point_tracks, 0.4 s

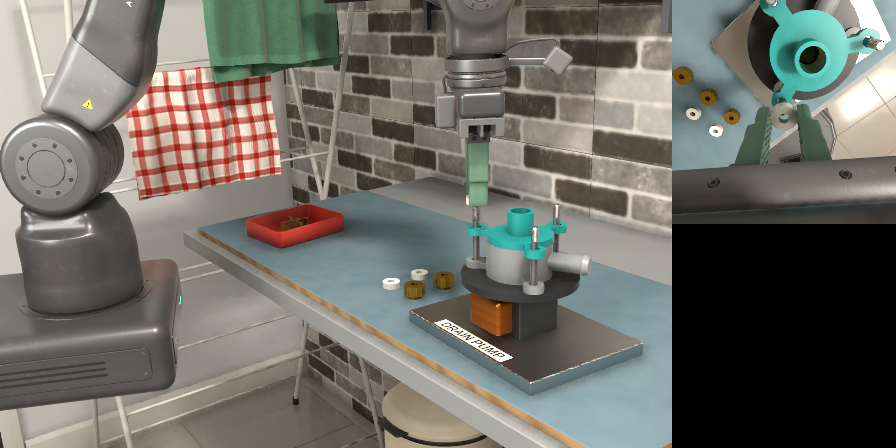R 161 -37 862, 6 95 29, -7 30 -95, 23. Camera 408, -6 -95 -29
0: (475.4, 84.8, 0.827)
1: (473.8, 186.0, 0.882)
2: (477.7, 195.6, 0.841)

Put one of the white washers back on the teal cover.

0: (474.5, 86.2, 0.829)
1: (474.1, 189.5, 0.873)
2: (475.9, 194.0, 0.854)
